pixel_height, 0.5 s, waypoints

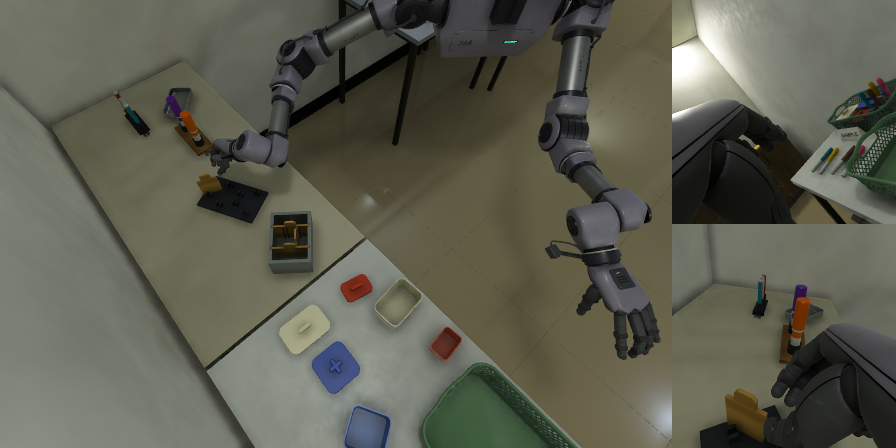R -377 841 663, -46 88 -15, -46 -9 89, 19, tips 15 30 124, 22 64 125, 5 64 125, -11 40 66, -27 37 59. L 536 728 146, 12 83 -55, -13 56 82, 96, tips 15 12 123, 26 -105 124, 5 -106 125, -16 -106 122, -40 -102 103. Base. Camera 996, -1 88 48, 100 1 0

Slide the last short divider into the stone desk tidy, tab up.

R211162150500513499501t500500500i500500500r500500500l500500500 L602329269 B500500500
